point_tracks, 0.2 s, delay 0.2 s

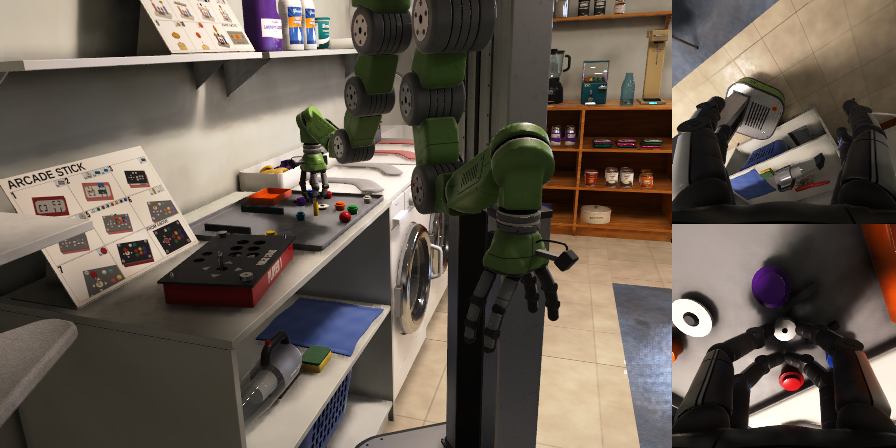R -70 -90 1868, 5 96 29, -55 -22 81, 20, tips 19 -16 147, 18 19 146, -18 6 143, -18 -6 143. L 266 149 841, 5 96 29, -81 21 -55, 126, tips 18 74 147, 18 -74 147, -18 -74 147, -18 74 147. Base. Camera 477, -5 -96 -29
0: (311.9, 160.7, 1.833)
1: (317.1, 197.2, 1.852)
2: (311.0, 195.1, 1.884)
3: (0.019, -0.016, 0.147)
4: (0.018, 0.019, 0.146)
5: (-0.018, 0.006, 0.143)
6: (-0.018, -0.006, 0.143)
10: (515.7, 246.9, 0.806)
11: (479.4, 337.7, 0.801)
12: (541.6, 308.1, 0.881)
13: (0.018, 0.074, 0.147)
14: (0.018, -0.074, 0.147)
15: (-0.018, -0.074, 0.147)
16: (-0.018, 0.074, 0.147)
base: (0.000, 0.000, 0.000)

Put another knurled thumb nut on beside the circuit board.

0: (309.4, 152.1, 1.804)
1: (314.4, 188.7, 1.831)
2: (308.8, 187.8, 1.847)
3: (0.019, -0.004, 0.142)
4: (0.018, 0.001, 0.140)
5: (-0.018, 0.001, 0.140)
6: (-0.018, -0.001, 0.140)
10: (515.6, 247.0, 0.805)
11: (479.4, 337.8, 0.801)
12: (541.5, 308.1, 0.880)
